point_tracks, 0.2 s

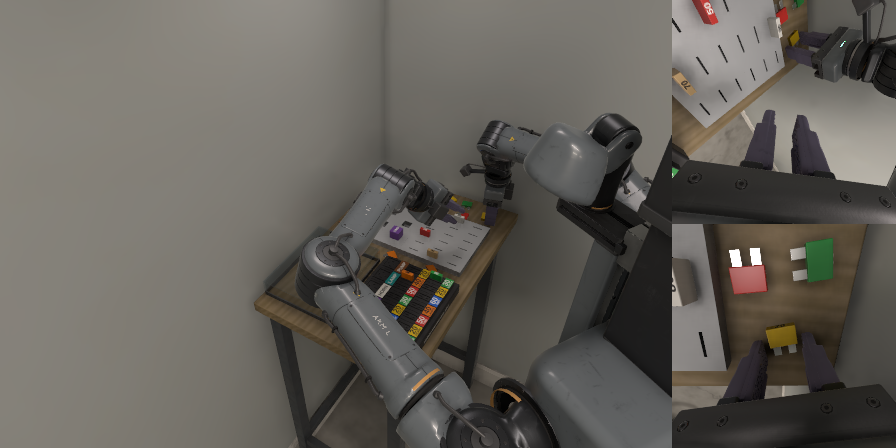R 442 -24 1443, 9 74 67, 36 -65 67, 40. L 290 -25 1242, 73 25 63, 54 -79 -31, 22. Base. Camera 948, -7 -77 -64
0: (495.7, 181.1, 1.363)
1: (488.7, 221.4, 1.423)
2: (492.1, 208.0, 1.463)
10: (422.8, 198.7, 1.166)
11: (458.6, 205.8, 1.235)
12: (448.3, 219.3, 1.248)
base: (0.000, 0.000, 0.000)

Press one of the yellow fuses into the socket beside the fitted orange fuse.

0: (495.7, 181.0, 1.363)
1: (489.2, 219.5, 1.428)
2: (491.7, 209.7, 1.458)
10: (422.9, 198.7, 1.166)
11: (458.7, 205.8, 1.235)
12: (448.3, 219.3, 1.248)
